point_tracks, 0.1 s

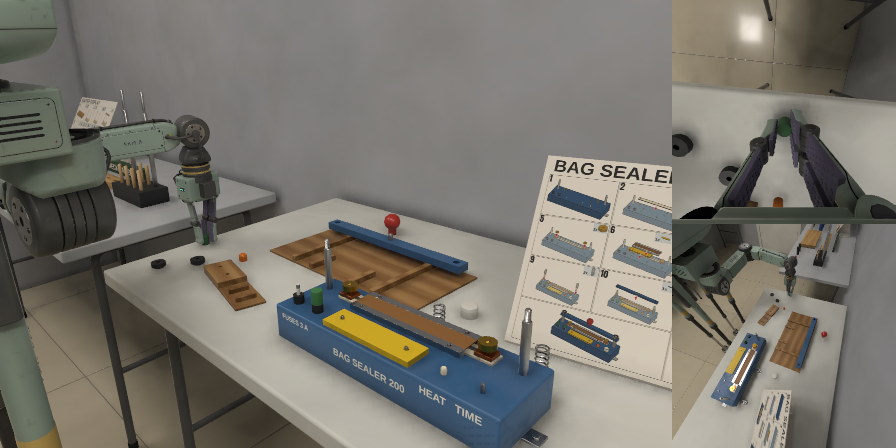R -313 25 1280, 4 94 33, 66 -27 70, 16. Base. Camera 462, -4 -94 -33
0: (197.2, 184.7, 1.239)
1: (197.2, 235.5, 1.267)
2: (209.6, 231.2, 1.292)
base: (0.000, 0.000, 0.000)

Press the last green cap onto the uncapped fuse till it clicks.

0: (197.2, 184.6, 1.239)
1: (198.6, 235.0, 1.270)
2: (208.3, 231.7, 1.289)
